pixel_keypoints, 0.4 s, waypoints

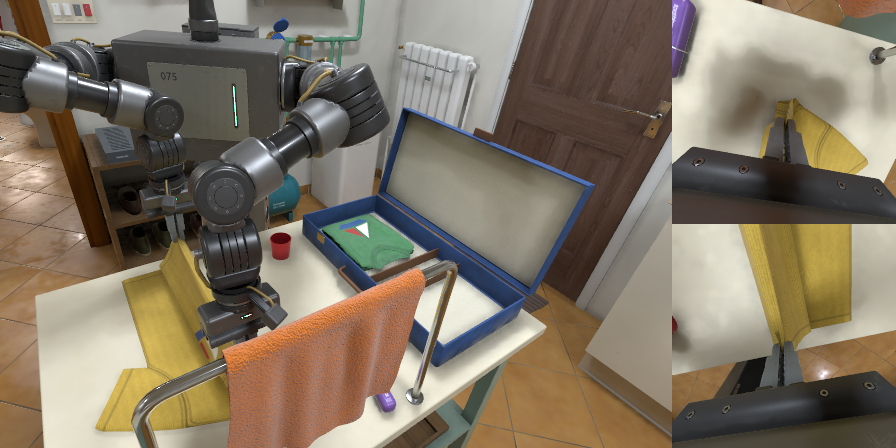R -362 26 887, -7 84 54, -83 25 -50, 4. L -138 220 617, 3 91 42, -83 26 -50, 4. Base. Camera 624, 7 -84 -54

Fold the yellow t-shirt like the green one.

R345456528359521528346526525 L418620540418715535434703538 B500500500
